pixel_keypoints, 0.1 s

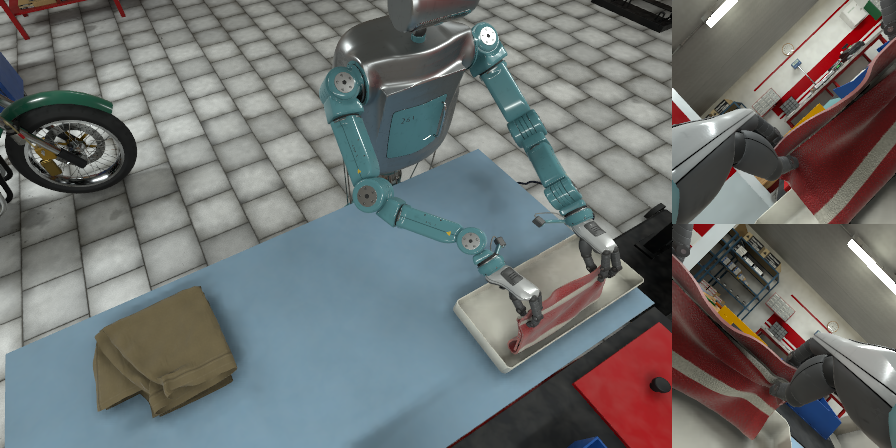R 456 222 865, 35 88 33, 42 17 -89, 4, tips 16 37 124, 23 56 127, 4 56 126. L 666 128 925, 25 92 31, -30 -23 93, 0, tips 18 -40 124, 21 -57 126, 4 -53 123. Base. Camera 956, -2 -59 -81

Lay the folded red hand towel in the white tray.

R680578510684636512690641520t502528488i496477490m500490495 L755513510750572519760580512t500473487i498522490m501505497 B500500500
